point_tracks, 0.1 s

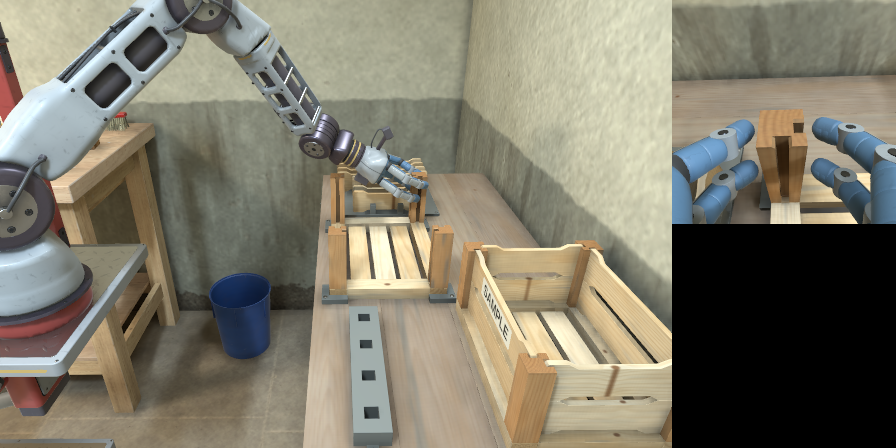R 185 -89 1079, 88 42 21, 0 46 -89, 44, tips 18 -30 146, 18 30 146, -18 30 147, -18 -30 147. Base. Camera 522, -1 -89 -46
0: (369.9, 161.5, 1.053)
1: (412.9, 179.3, 1.107)
2: (417.0, 189.9, 1.050)
3: (0.018, -0.030, 0.146)
4: (0.018, 0.030, 0.146)
5: (-0.018, 0.030, 0.147)
6: (-0.018, -0.030, 0.147)
base: (0.000, 0.000, 0.000)

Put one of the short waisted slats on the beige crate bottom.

0: (370.2, 145.8, 1.036)
1: (413.8, 164.5, 1.090)
2: (418.1, 174.6, 1.033)
3: (0.018, -0.030, 0.147)
